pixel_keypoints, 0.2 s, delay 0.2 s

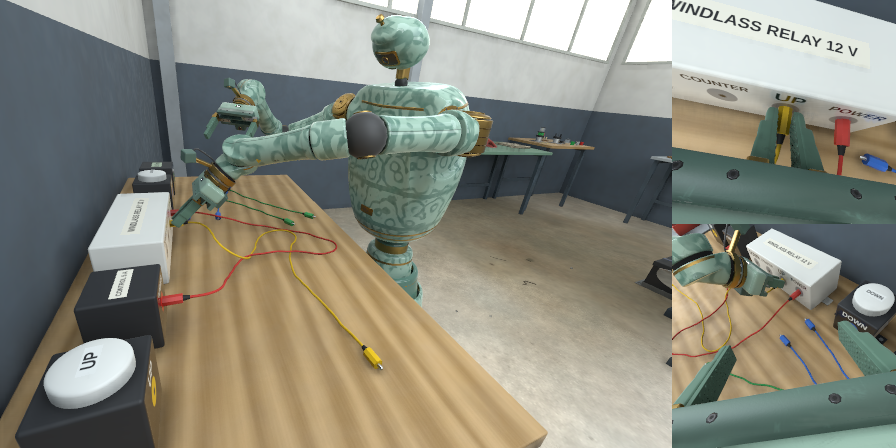R -318 -255 893, -19 84 -51, -98 -16 11, 110. L -364 -11 709, -70 71 1, -40 -41 82, 14. Base. Camera 369, 10 -91 -40

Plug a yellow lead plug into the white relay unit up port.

R405329500 L379436501343485507343497494 B500500500
